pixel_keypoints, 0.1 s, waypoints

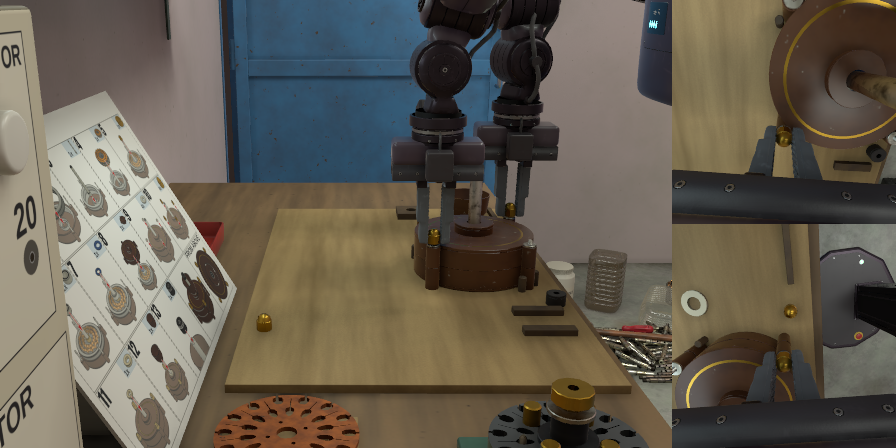R 250 -24 1057, 0 95 30, 100 1 -4, 16. L 125 11 939, 0 96 29, 100 1 -4, 16. Base. Camera 1214, 0 -96 -29

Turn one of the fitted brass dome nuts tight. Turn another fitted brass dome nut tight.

R678349499661472502682474496 L600374501607514497584510504 B500500500
